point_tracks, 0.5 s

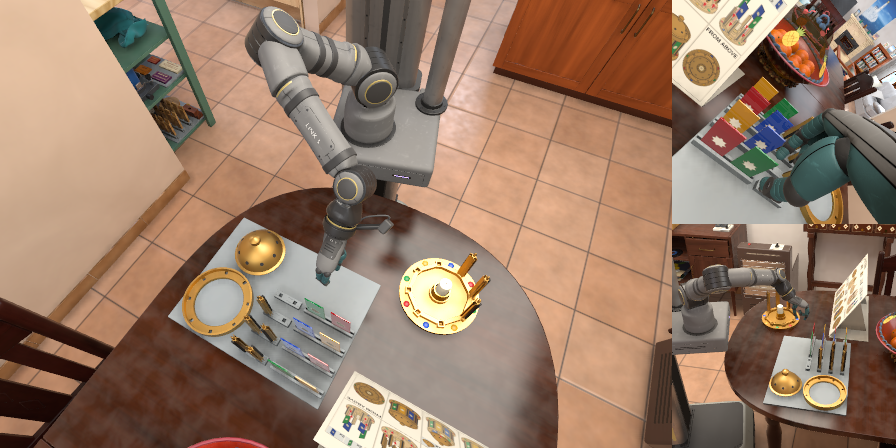R -8 106 773, 3 49 87, -56 73 -39, 14, tips 13 21 104, 13 58 105, 5 37 62. Base. Camera 918, -2 -49 -87
0: (328.3, 248.8, 0.668)
1: (335.4, 266.8, 0.779)
2: (326.5, 279.3, 0.766)
3: (0.013, 0.021, 0.104)
4: (0.013, 0.058, 0.105)
5: (0.005, 0.037, 0.062)
base: (0.000, 0.000, 0.000)

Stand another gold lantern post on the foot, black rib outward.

0: (255.0, 264.6, 0.669)
1: (271.7, 280.6, 0.780)
2: (262.7, 293.9, 0.766)
4: (0.012, 0.057, 0.105)
5: (0.005, 0.036, 0.062)
